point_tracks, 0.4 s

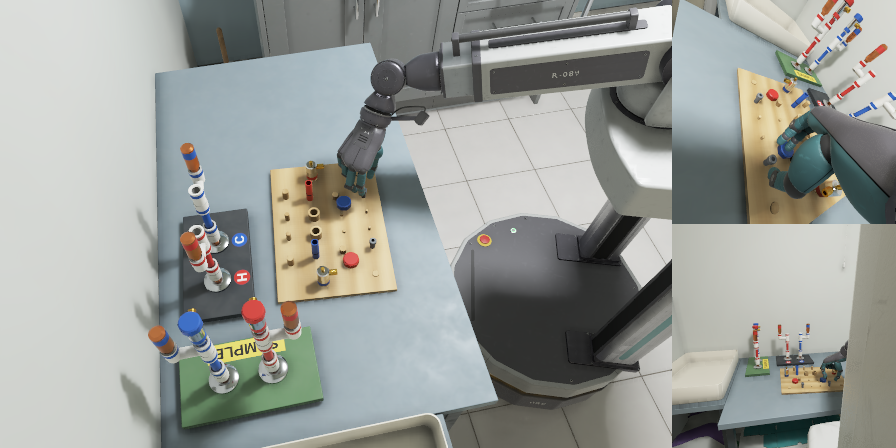R 61 -91 1162, 2 55 83, -55 71 -45, 34, tips 15 23 122, 24 72 123, 6 72 123, -8 32 78, -18 32 70. Base. Camera 1803, -2 -55 -84
0: (364.7, 143.4, 1.062)
1: (369.8, 172.5, 1.175)
2: (356.7, 189.3, 1.150)
3: (0.015, 0.023, 0.122)
4: (0.024, 0.072, 0.123)
5: (0.006, 0.072, 0.123)
6: (-0.008, 0.032, 0.078)
7: (-0.018, 0.032, 0.070)
base: (0.000, 0.000, 0.000)

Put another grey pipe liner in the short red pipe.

0: (364.7, 150.0, 1.078)
1: (368.6, 179.9, 1.188)
2: (358.1, 193.3, 1.168)
3: (0.015, 0.029, 0.122)
4: (0.024, 0.068, 0.123)
5: (0.006, 0.066, 0.123)
6: (-0.008, 0.031, 0.077)
7: (-0.018, 0.032, 0.071)
